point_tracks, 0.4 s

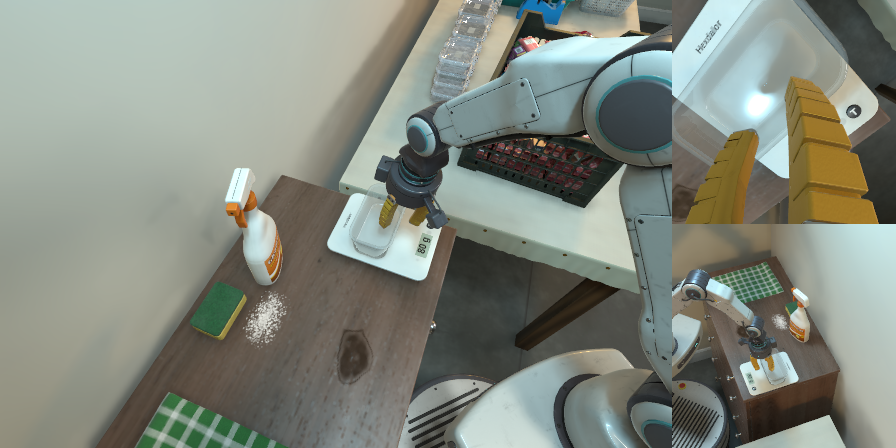R 126 -19 719, -6 47 88, 80 -50 32, 47. Camera 668, -2 -57 -82
0: (412.2, 179.3, 0.613)
1: (384.7, 222.0, 0.708)
2: (409.5, 205.6, 0.729)

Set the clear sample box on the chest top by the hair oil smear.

0: (407.2, 195.1, 0.644)
1: (384.8, 231.8, 0.742)
2: (402.7, 219.8, 0.758)
